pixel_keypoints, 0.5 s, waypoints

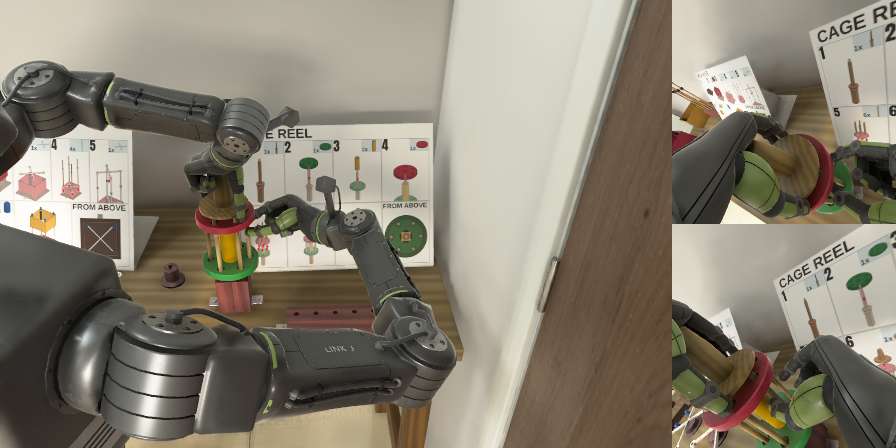R -152 1 1089, -94 30 15, -6 -59 80, 13, tips 15 28 124, 15 68 126, 6 44 74, -10 40 66, -22 39 60. L -196 -39 1042, -1 79 61, 68 45 -57, 78, tips 15 0 125, 24 -93 125, 6 -93 125, -10 -41 57, -21 -41 52. Base. Camera 836, 1 -80 -60

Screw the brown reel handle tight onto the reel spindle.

R477469500416506502416492498t500500500i501500500m500500500l500500500 L380375500394484499381446502t502467498i498517500m501516499r499498499l500500499 B500500500
